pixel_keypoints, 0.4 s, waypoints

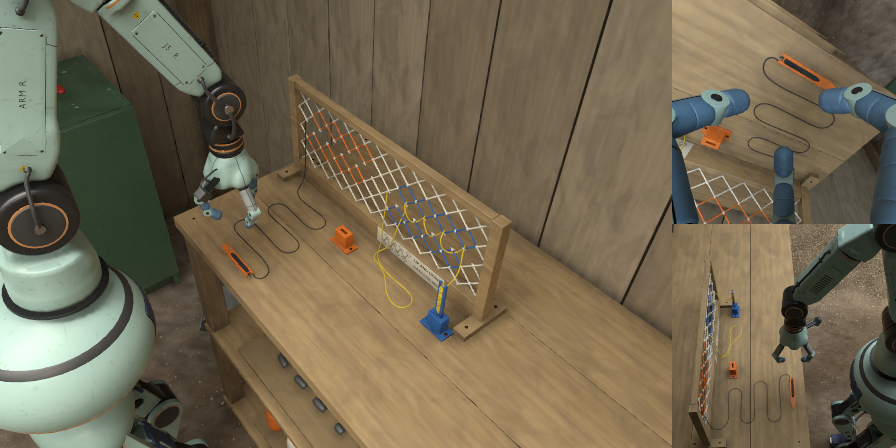R -183 -20 1139, 2 73 68, -60 -53 60, 60, tips 0 -38 140, 33 19 140, -33 19 139. Base. Camera 1742, -1 -74 -68

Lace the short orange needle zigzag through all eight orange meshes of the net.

R398452541414535544400511532t500511493i490494493m510494493 B500500500
